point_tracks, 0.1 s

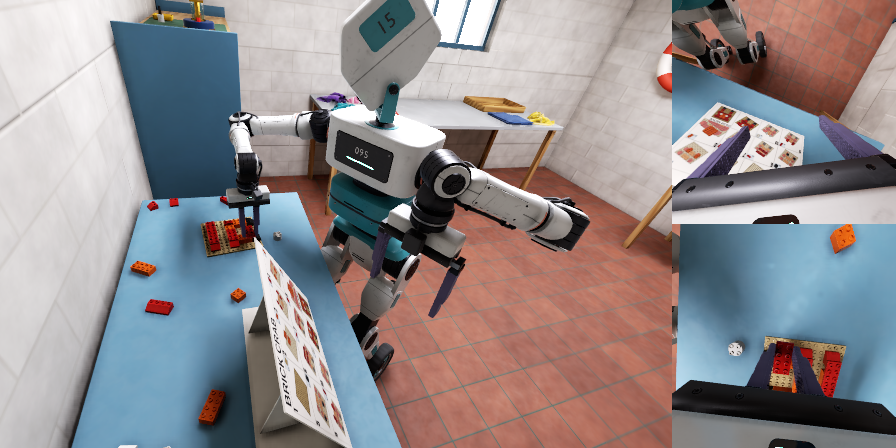R -297 27 1109, -12 81 57, -91 14 -39, 31. L 136 131 646, -12 81 58, 74 46 -48, 128. Base. Camera 1533, 12 -81 -58
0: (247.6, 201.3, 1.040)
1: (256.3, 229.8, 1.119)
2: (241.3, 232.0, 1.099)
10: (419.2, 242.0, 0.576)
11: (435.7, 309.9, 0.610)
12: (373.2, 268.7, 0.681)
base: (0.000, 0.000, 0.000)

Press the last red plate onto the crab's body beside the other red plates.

0: (237.1, 194.6, 1.066)
1: (244.8, 222.9, 1.144)
2: (233.0, 224.6, 1.128)
10: (419.1, 242.1, 0.576)
11: (435.8, 310.0, 0.610)
12: (373.2, 268.8, 0.681)
